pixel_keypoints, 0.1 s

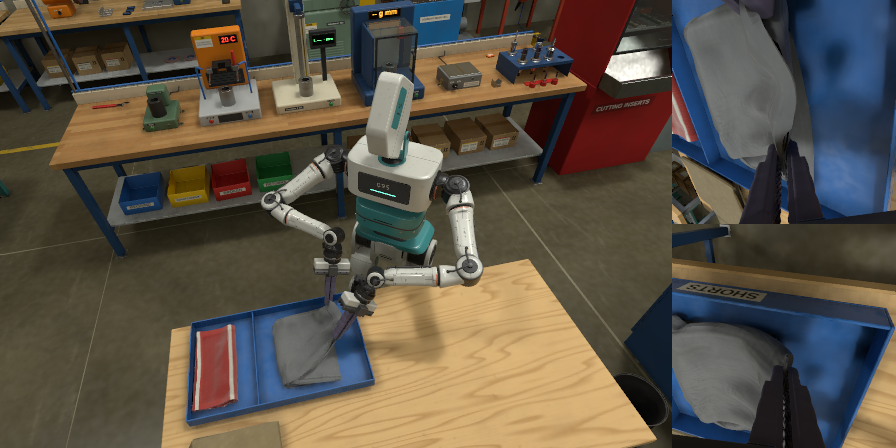R -28 290 1550, -9 95 29, 98 3 19, 3. L 4 389 1450, -50 82 29, 79 30 53, 7. Base. Camera 1386, -4 -71 -70

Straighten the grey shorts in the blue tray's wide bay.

R498572507492615506495615505 L519627505504665503500664507 B500500500
